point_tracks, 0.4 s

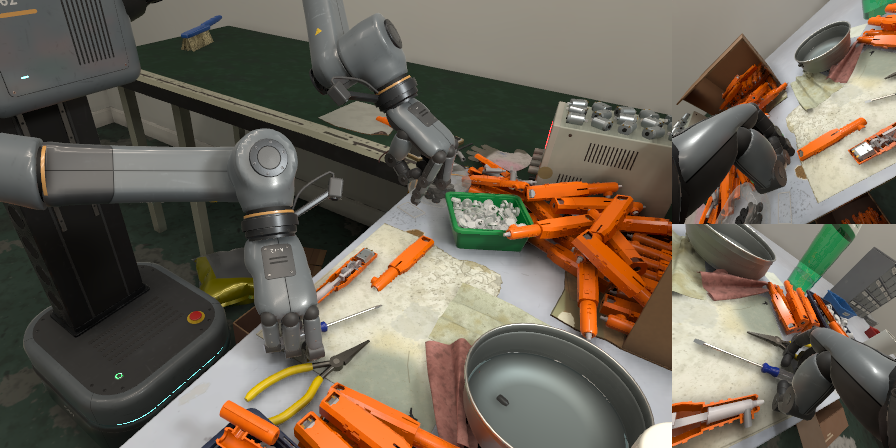R -46 145 560, 0 83 56, 24 54 -81, 10, tips 17 28 107, 26 65 109, 6 44 75, -13 41 66. L 124 -45 688, -2 82 57, -82 -34 47, 0, tips 24 -44 81, 24 -48 124, 6 -44 75, -13 -40 67. Camera 1192, 2 -82 -57
0: (292.7, 264.9, 0.494)
1: (295.5, 332.2, 0.572)
2: (299.6, 350.2, 0.548)
3: (0.017, 0.028, 0.107)
4: (0.026, 0.065, 0.109)
5: (0.006, 0.044, 0.075)
6: (-0.013, 0.041, 0.066)
10: (427.1, 117.3, 0.620)
11: (410.8, 191.0, 0.693)
12: (422.7, 195.1, 0.683)
13: (0.024, -0.044, 0.081)
14: (0.024, -0.048, 0.124)
15: (0.006, -0.044, 0.075)
16: (-0.013, -0.040, 0.067)

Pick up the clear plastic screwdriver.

0: (293.0, 265.4, 0.493)
1: (296.1, 334.5, 0.569)
2: (299.3, 348.9, 0.550)
3: (0.017, 0.032, 0.107)
4: (0.026, 0.060, 0.109)
6: (-0.013, 0.040, 0.066)
10: (427.1, 117.2, 0.619)
11: (410.8, 190.9, 0.693)
12: (422.7, 195.0, 0.683)
13: (0.024, -0.044, 0.080)
14: (0.023, -0.047, 0.124)
16: (-0.013, -0.041, 0.066)
